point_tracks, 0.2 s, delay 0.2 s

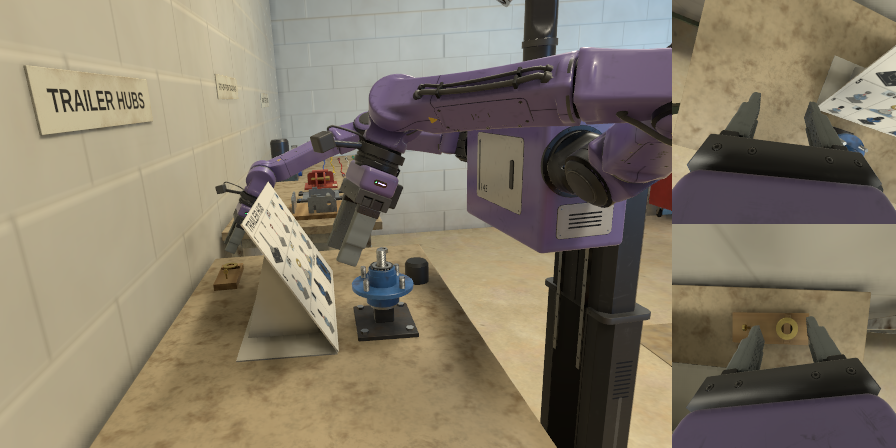R -294 58 1268, -44 89 10, -26 -24 94, 60. L 10 35 656, -36 92 16, -20 -25 95, 63. Base. Camera 461, -7 -96 -26
0: (247.8, 205.2, 1.255)
1: (230.5, 247.8, 1.230)
2: (229.3, 239.8, 1.306)
10: (372.8, 169.0, 0.637)
11: (336.4, 238.9, 0.696)
12: (348.7, 255.8, 0.617)
base: (0.000, 0.000, 0.000)

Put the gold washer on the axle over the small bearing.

0: (247.2, 206.1, 1.255)
1: (229.6, 248.6, 1.229)
2: (228.5, 240.5, 1.305)
10: (373.2, 168.7, 0.637)
11: (336.7, 238.6, 0.696)
12: (349.1, 255.5, 0.617)
